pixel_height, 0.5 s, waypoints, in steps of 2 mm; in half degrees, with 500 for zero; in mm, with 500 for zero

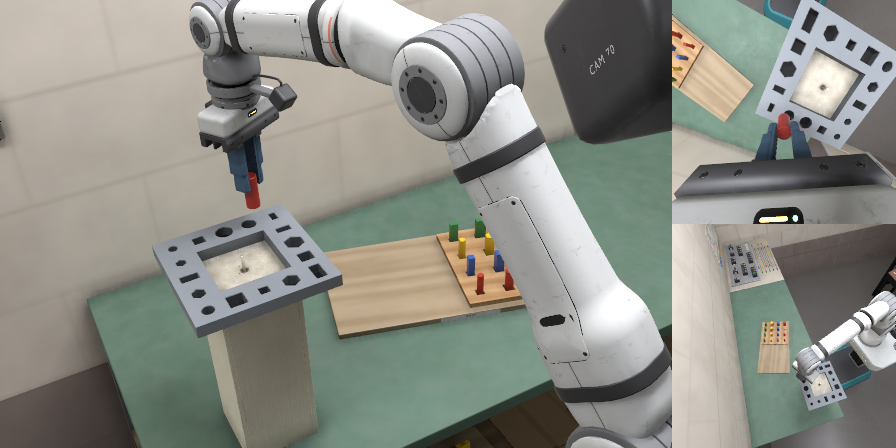R -161 562 947, 0 100 -1, -55 0 -84, 18. Camera 1738, -4 56 83, 100 7 0

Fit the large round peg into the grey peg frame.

R242190579500500501493
